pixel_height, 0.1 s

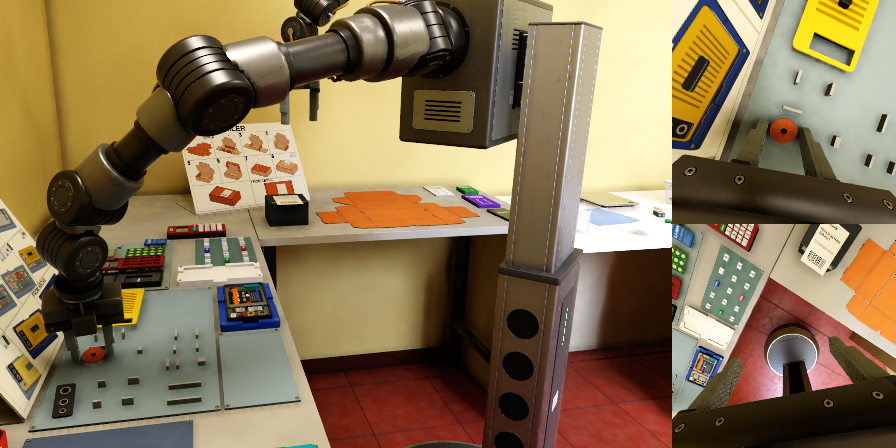R -90 141 1510, 0 100 0, 54 0 84, 110. L -387 459 860, -8 94 33, 94 -4 35, 41. Base. Camera 476, 0 27 96, 100 -2 0

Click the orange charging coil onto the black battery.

R299117335 L092349017500500500460 B500500500
